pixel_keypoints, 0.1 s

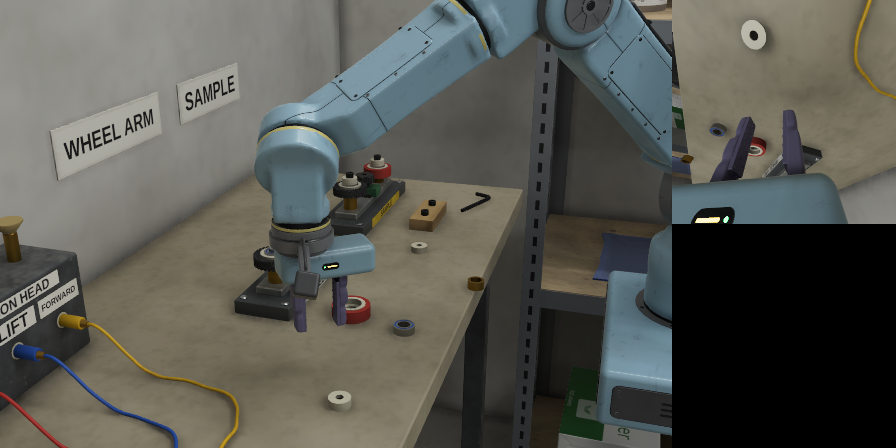R -34 106 883, 3 93 36, -95 13 -27, 34. Camera 1337, -3 -93 -36

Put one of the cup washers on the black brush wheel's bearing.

R478544459506691461457705460
